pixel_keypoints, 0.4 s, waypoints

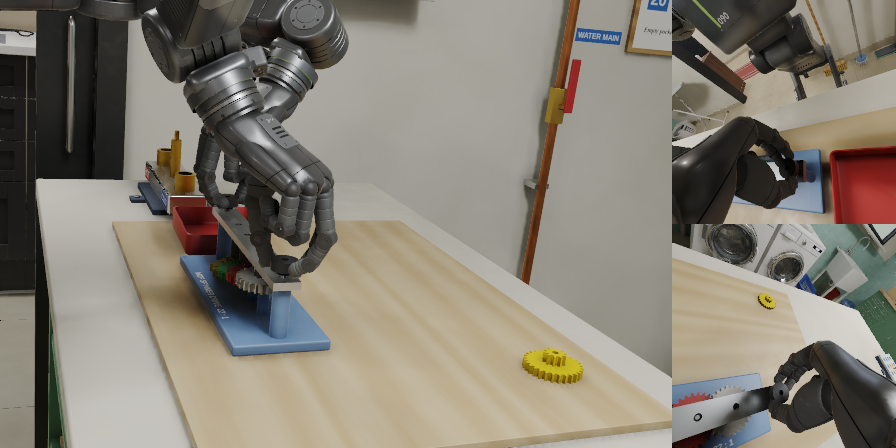R -49 32 789, -11 96 27, 94 19 -29, 19, tips 16 29 124, 24 64 126, 6 63 126, -10 40 64, -21 40 58. L -127 -35 988, -11 95 29, 68 -14 72, 18, tips 14 -30 124, 24 -64 125, 6 -63 125, -10 -40 64, -21 -40 58. Base. Camera 355, 10 -96 -28

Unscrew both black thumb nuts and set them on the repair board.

R460362499438548485459546514t502521492i498489497m500489496r500500496l501501496 L399304500392450497392457502t503480493i498511497m500510496r500500495l500500496 B500500500
